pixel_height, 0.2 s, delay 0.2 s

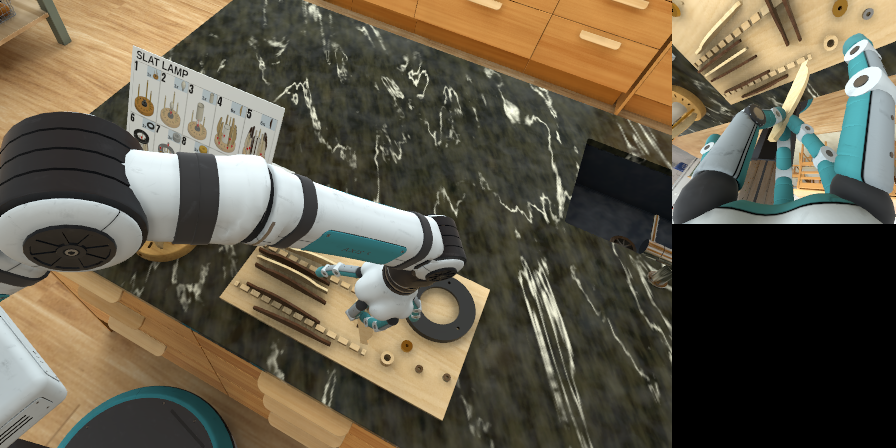R 98 733 309, -25 97 6, -32 -3 -95, 4, tips 0 -10 147, 93 -30 143, 6 8 147, -6 8 147, -94 -30 143. Base. Camera 954, 6 83 55, 100 -7 0

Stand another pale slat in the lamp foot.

R321269219504477520496t500506497i500500500m495495496r505496497l500500500 B500500500
